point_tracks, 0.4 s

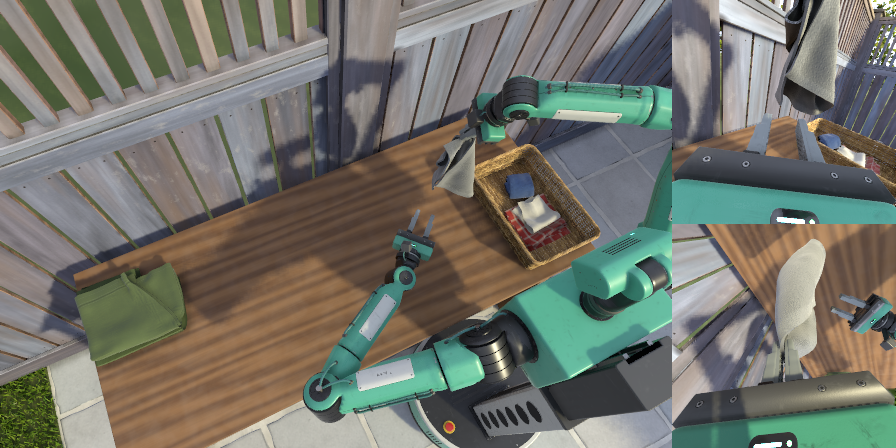R 329 -228 1197, -30 19 94, 9 98 -18, 4. L 260 -21 1389, 39 -85 35, 92 35 -17, 33. Base. Camera 2326, 1 -43 -90
0: (493.4, 113.8, 1.085)
1: (463.9, 128.7, 1.199)
2: (465.2, 137.6, 1.195)
10: (409.6, 251.3, 1.346)
11: (431.8, 219.0, 1.384)
12: (414.7, 212.7, 1.393)
base: (0.000, 0.000, 0.000)

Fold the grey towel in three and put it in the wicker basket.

0: (493.5, 113.8, 1.085)
1: (464.0, 129.0, 1.199)
2: (465.2, 137.2, 1.195)
10: (409.7, 251.3, 1.346)
11: (431.9, 219.0, 1.384)
12: (414.8, 212.7, 1.393)
